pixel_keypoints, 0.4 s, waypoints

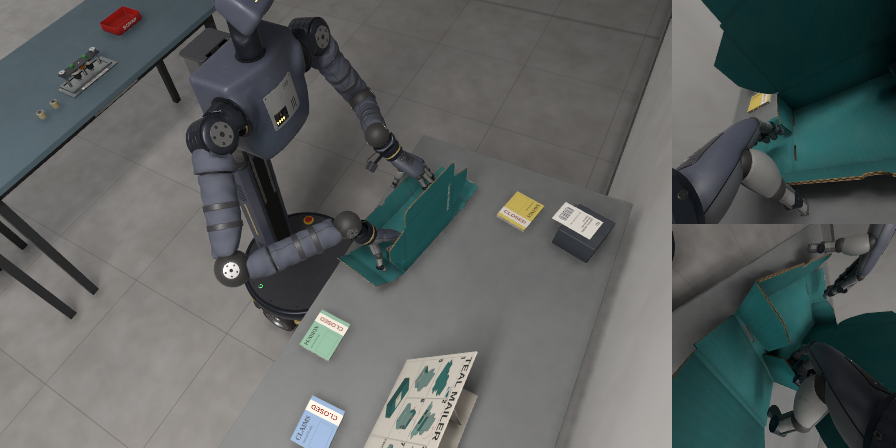R 162 107 1379, 40 84 38, 62 -55 56, 41, tips 15 9 117, 15 85 118, 7 44 73, -10 40 66, -21 39 60. L 239 -110 1507, 16 58 80, -91 -23 35, 96, tips 15 12 123, 21 -105 124, 4 -106 125, -12 -107 122, -28 -104 103. Base. Camera 1255, -10 -57 -82

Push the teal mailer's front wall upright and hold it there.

R538509510548569511557554508t500499501m499500504r500500500l501500500 L573409500t500500500i500500500m500500500r500500500l500500499 B500500500
